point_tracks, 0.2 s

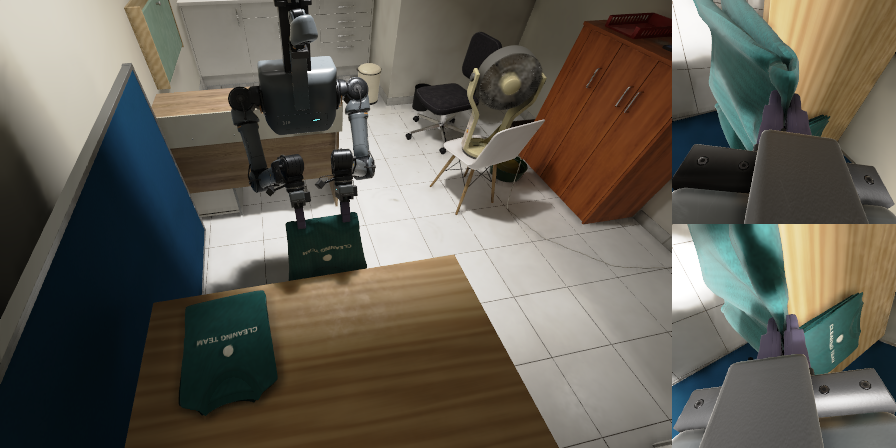R -122 3 1140, 13 96 23, 17 21 -96, 7. L 35 -21 1163, 7 97 23, 17 22 -96, 8. Base. Camera 1838, 1 -67 -75
0: (295.0, 190.3, 1.112)
1: (300.2, 223.0, 1.153)
2: (300.7, 224.6, 1.127)
10: (342.5, 183.9, 1.135)
11: (345.4, 218.0, 1.149)
12: (343.9, 216.4, 1.176)
base: (0.000, 0.000, 0.000)

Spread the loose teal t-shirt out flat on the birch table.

0: (295.2, 192.2, 1.119)
1: (300.5, 224.9, 1.156)
2: (300.9, 226.1, 1.137)
10: (342.5, 186.1, 1.143)
11: (345.1, 219.7, 1.160)
12: (344.0, 218.5, 1.180)
